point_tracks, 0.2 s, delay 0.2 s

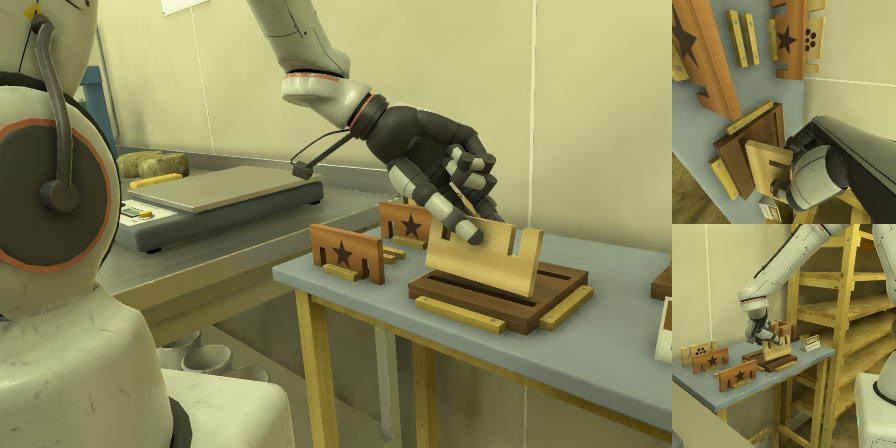R 180 10 629, 48 72 -51, 71 2 70, 8, tips 21 48 177, 34 78 178, 9 76 178, -14 61 80, -31 60 72. Base. Camera 294, -9 -96 -28
0: (423.4, 168.2, 0.690)
1: (471.3, 230.4, 0.619)
2: (482.6, 230.7, 0.639)
3: (0.021, 0.048, 0.177)
4: (0.034, 0.078, 0.178)
5: (0.009, 0.076, 0.178)
6: (-0.014, 0.061, 0.080)
7: (-0.031, 0.060, 0.072)
base: (0.000, 0.000, 0.000)

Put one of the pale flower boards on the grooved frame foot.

0: (424.6, 169.2, 0.691)
1: (474.3, 231.3, 0.622)
2: (482.2, 231.6, 0.637)
3: (0.021, 0.056, 0.175)
4: (0.033, 0.075, 0.177)
5: (0.008, 0.071, 0.175)
6: (-0.014, 0.061, 0.079)
7: (-0.031, 0.059, 0.072)
